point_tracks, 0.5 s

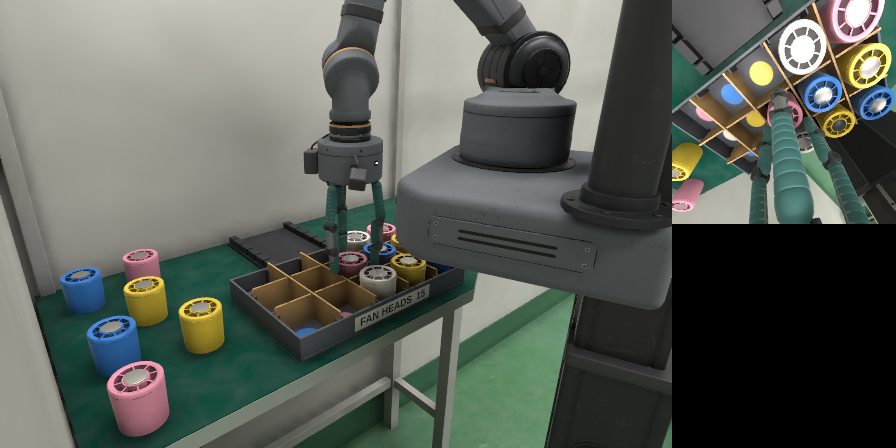R 25 55 752, 2 93 36, 67 -28 69, 64. Base. Camera 389, -1 -93 -36
0: (349.4, 187.3, 0.709)
1: (332.7, 264.3, 0.723)
2: (365.2, 248.0, 0.781)
base: (0.000, 0.000, 0.000)

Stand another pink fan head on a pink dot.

0: (344.9, 167.6, 0.689)
1: (327.9, 247.1, 0.704)
2: (361.4, 231.7, 0.762)
